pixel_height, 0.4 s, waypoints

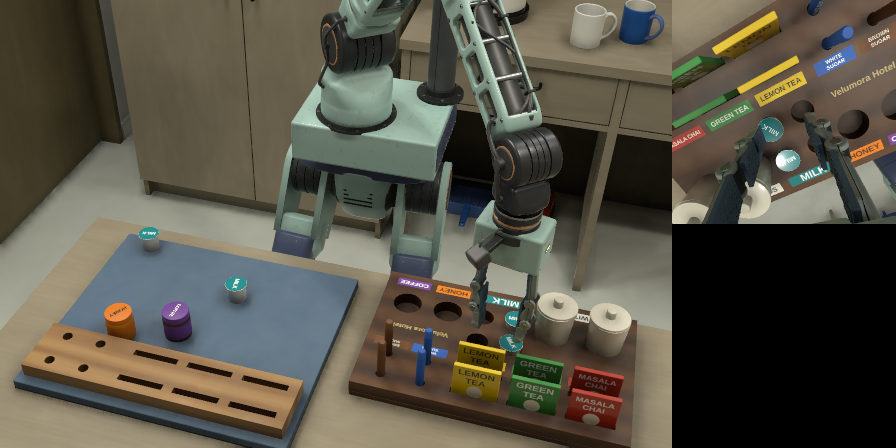R 240 882 909, 0 100 -1, -87 0 49, 51. Base. Camera 965, 0 61 79, 100 0 0

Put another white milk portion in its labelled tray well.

R391285107500530500500
